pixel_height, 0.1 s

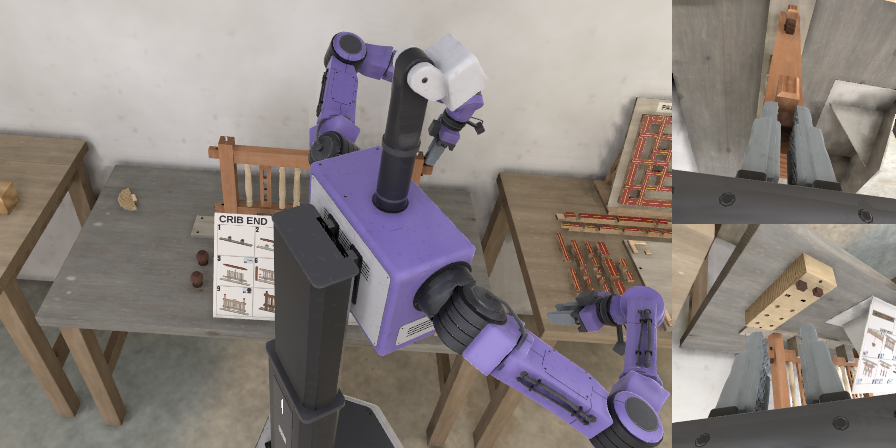R 604 1024 789, -44 76 48, -73 1 -68, 28. L 334 927 1248, -27 96 1, -3 0 -100, 13. Base. Camera 1276, 5 69 72, 100 -7 0

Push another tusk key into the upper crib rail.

R557313252 L429160340500500500487 B500500500
